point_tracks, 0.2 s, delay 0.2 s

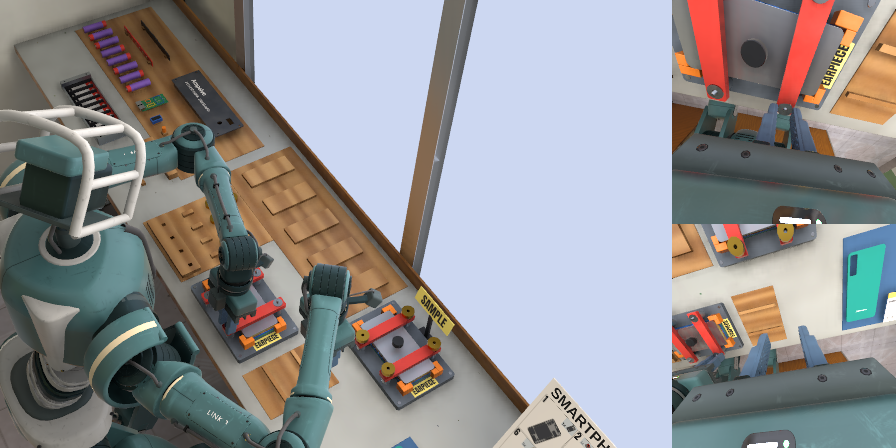R -21 232 1597, -5 64 76, 54 66 -52, 40. L -219 201 1773, -19 70 69, 55 66 -51, 19. Base. Camera 1545, 5 -64 -77
0: (326.4, 313.1, 1.505)
1: (315.0, 338.2, 1.612)
2: (332.6, 362.6, 1.581)
10: (232.8, 283.6, 1.690)
11: (231.2, 329.1, 1.763)
12: (221.7, 315.4, 1.783)
base: (0.000, 0.000, 0.000)

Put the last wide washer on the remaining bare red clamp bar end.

0: (326.4, 313.0, 1.505)
1: (315.0, 338.1, 1.612)
2: (332.6, 362.6, 1.581)
10: (232.8, 284.5, 1.693)
11: (230.5, 328.9, 1.767)
12: (222.5, 317.3, 1.784)
